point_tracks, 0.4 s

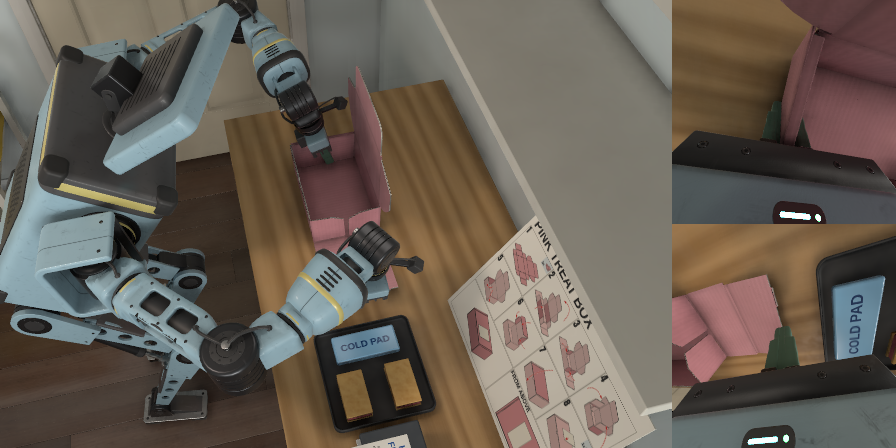R 63 132 1400, -2 44 90, 20 88 -43, 0. L -20 -166 1680, 30 51 80, 24 78 -58, 10. Base. Camera 1271, -3 -59 -80
0: (369.8, 265.0, 1.292)
1: (365.0, 283.0, 1.404)
2: (367.1, 292.0, 1.395)
10: (310.5, 124.6, 1.584)
11: (328.1, 159.7, 1.672)
12: (325.3, 151.0, 1.689)
base: (0.000, 0.000, 0.000)

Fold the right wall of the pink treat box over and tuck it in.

0: (372.5, 282.4, 1.329)
1: (367.3, 298.5, 1.441)
2: (369.6, 307.6, 1.432)
10: (311.0, 131.5, 1.602)
11: (329.2, 165.2, 1.690)
12: (326.6, 157.1, 1.707)
